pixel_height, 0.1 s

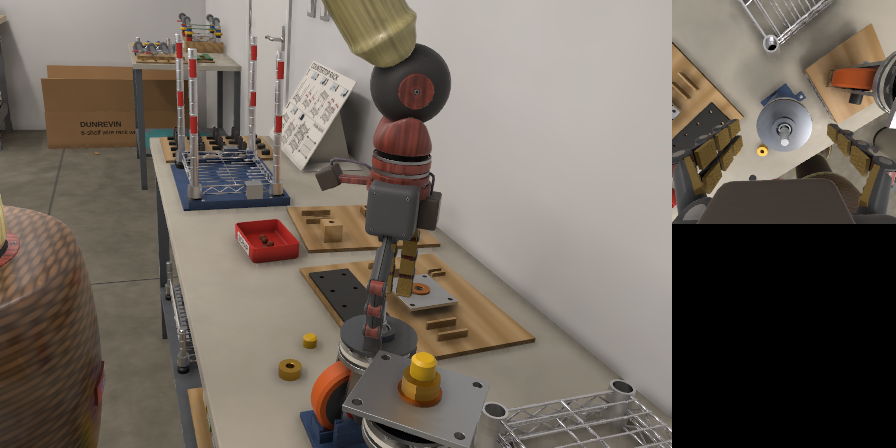R 84 376 636, 0 100 0, -26 0 -97, 128. Base. Camera 542, 3 38 93, 100 -7 0

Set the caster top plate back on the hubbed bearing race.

R383315170 B500500500
